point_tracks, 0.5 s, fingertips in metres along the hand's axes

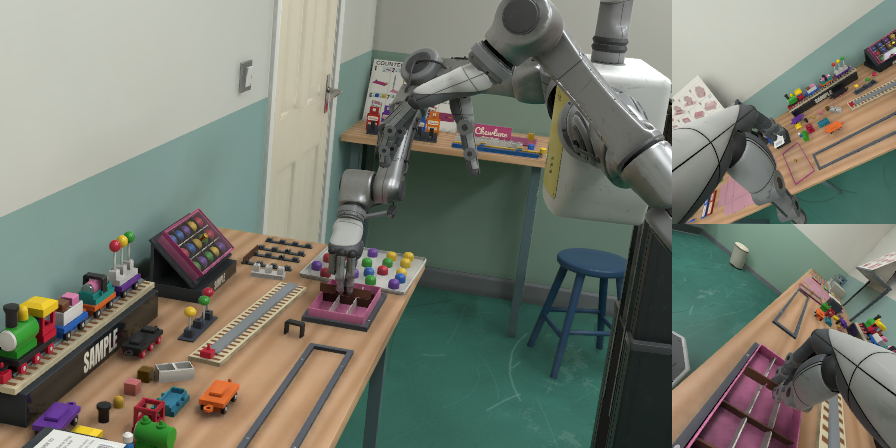R 22 138 2161, -10 97 22, -22 20 -95, 0, tips 17 43 134, 27 56 136, 7 57 135, -11 46 60. L 133 -89 1386, -8 95 29, 99 12 -11, 104, tips 9 10 133, 25 -112 135, 6 -113 135, -11 -113 131. Base. Camera 802, 8 -96 -28
0: (350.4, 232.9, 2.134)
1: (345.8, 284.5, 2.170)
2: (343.9, 286.8, 2.151)
3 thumb: (0.017, 0.043, 0.134)
4 index: (0.027, 0.056, 0.136)
5 middle: (0.007, 0.057, 0.135)
6 ring: (-0.011, 0.046, 0.060)
10: (439.1, 75.0, 1.352)
11: (473.5, 164.7, 1.380)
12: (386.1, 155.1, 1.393)
13 thumb: (0.009, 0.010, 0.133)
14 index: (0.025, -0.112, 0.135)
15 middle: (0.006, -0.113, 0.135)
16 ring: (-0.011, -0.113, 0.131)
base: (0.000, 0.000, 0.000)

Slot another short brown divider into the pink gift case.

0: (351.2, 234.2, 2.134)
1: (345.8, 285.8, 2.169)
2: (343.7, 288.1, 2.149)
3 thumb: (0.015, 0.060, 0.128)
4 index: (0.023, 0.047, 0.132)
5 middle: (0.006, 0.051, 0.132)
10: (439.3, 75.1, 1.352)
11: (473.6, 164.9, 1.379)
12: (386.1, 155.2, 1.392)
